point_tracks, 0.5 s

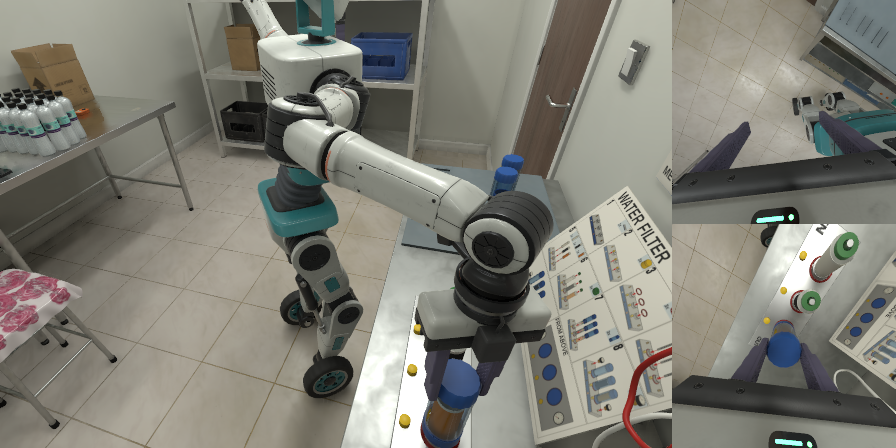R 162 216 471, 2 81 59, 100 -7 6, 57. L -10 -583 1223, 3 80 59, 36 54 -76, 128. Base. Camera 633, -3 -80 -59
0: (474.2, 327.6, 0.400)
1: (427.3, 387.2, 0.469)
2: (483.3, 381.4, 0.473)
10: (330.8, 16.0, 1.152)
11: (340.0, 59.8, 1.167)
12: (325.0, 52.0, 1.280)
base: (0.000, 0.000, 0.000)

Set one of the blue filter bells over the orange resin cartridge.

0: (473.2, 330.9, 0.404)
1: (430.3, 389.2, 0.472)
2: (478.8, 384.2, 0.476)
10: (330.9, 16.1, 1.152)
11: (340.0, 59.9, 1.167)
12: (325.1, 52.1, 1.279)
